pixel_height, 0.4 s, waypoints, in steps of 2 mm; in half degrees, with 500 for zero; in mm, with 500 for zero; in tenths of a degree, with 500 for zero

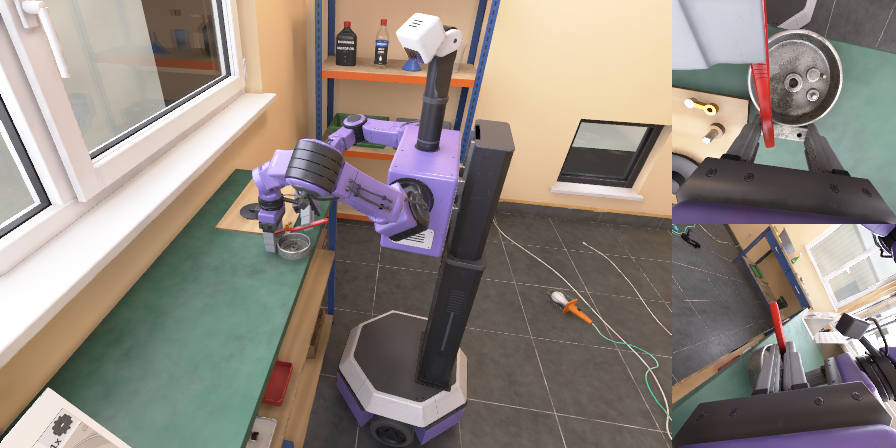R -70 640 929, 4 17 -98, -36 -92 -17, 8. L -167 685 905, 0 100 0, -17 0 -98, 57. Base. Camera 1528, 1 57 82, 100 -2 0

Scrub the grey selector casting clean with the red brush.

R309224445500500499492 L273240421500500499490 B500500500
